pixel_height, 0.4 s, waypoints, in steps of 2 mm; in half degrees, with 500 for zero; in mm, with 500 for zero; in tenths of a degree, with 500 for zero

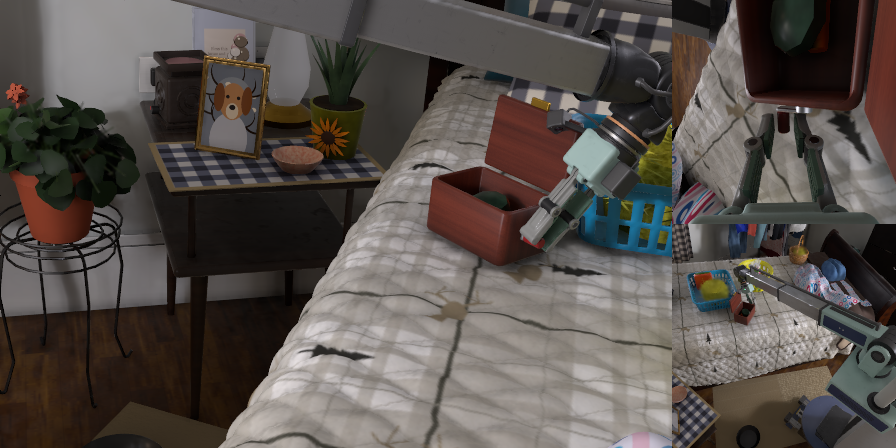R 289 468 1053, -55 83 -12, 67 52 53, 22. Base. Camera 1208, 3 41 91, 100 -8 0

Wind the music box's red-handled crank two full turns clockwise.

R540232370506500493502 B500500500
